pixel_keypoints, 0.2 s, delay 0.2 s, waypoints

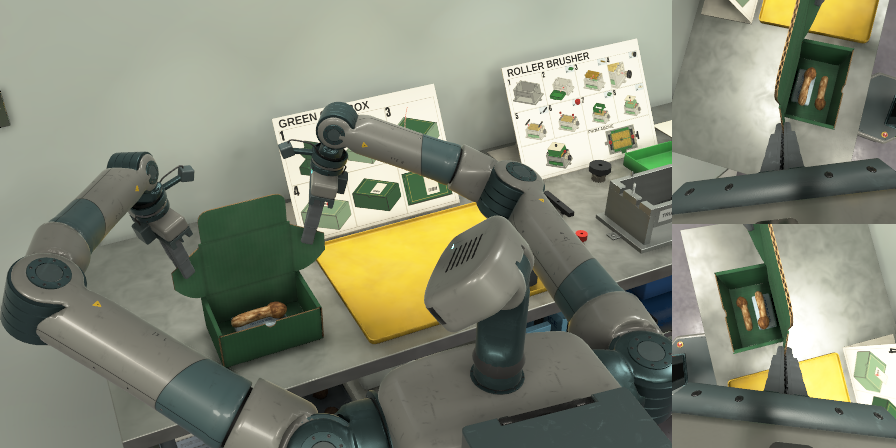R -56 24 1634, -23 79 57, 0 -58 81, 2. L -290 87 1561, 22 67 71, 70 39 -59, 2. Base. Camera 1947, -5 -83 -56

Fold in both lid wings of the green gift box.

R482458485467530491473518493 L338514489361573496349568493 B500499500
